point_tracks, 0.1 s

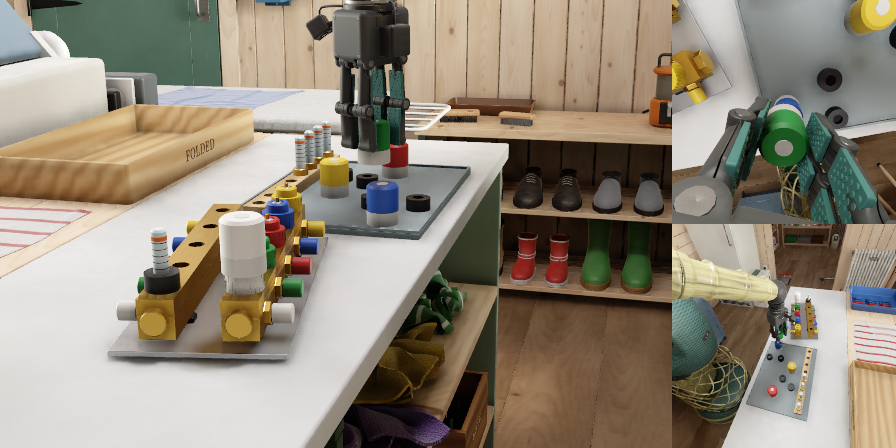R 45 -112 1174, 3 96 28, 72 -22 66, 37. Camera 350, -2 -96 -28
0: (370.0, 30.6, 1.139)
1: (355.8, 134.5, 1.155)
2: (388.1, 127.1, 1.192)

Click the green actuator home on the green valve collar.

0: (353.4, 26.9, 1.092)
1: (343.0, 134.7, 1.108)
2: (368.5, 128.2, 1.143)
